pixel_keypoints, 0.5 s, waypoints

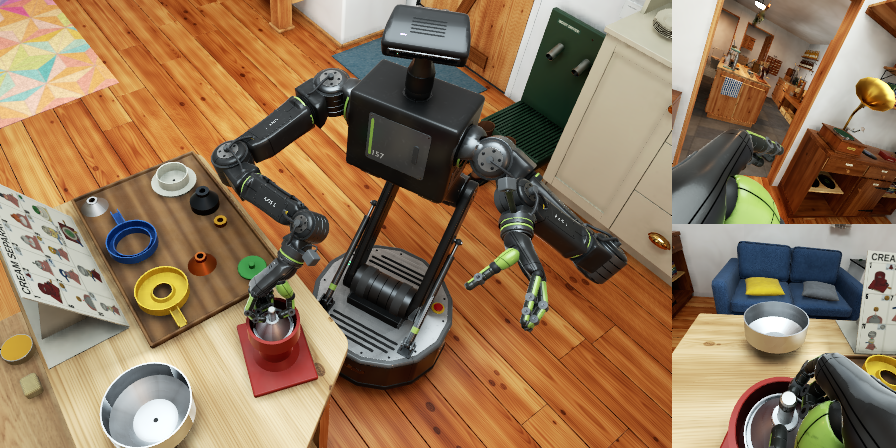R -137 209 1198, 8 93 35, -97 16 -20, 14, tips 18 27 107, 17 66 108, 7 45 65, -10 43 58, -22 41 52. L 284 137 979, -64 75 -13, -65 -45 61, 96, tips 15 12 123, 21 -106 124, 4 -106 125, -13 -107 122, -28 -104 102. Base. Camera 1965, 3 -65 -76

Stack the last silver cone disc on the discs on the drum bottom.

R428555480446629482425636480t499494500i499508500m500499507r500498506l500498504 L700537500 B500500500
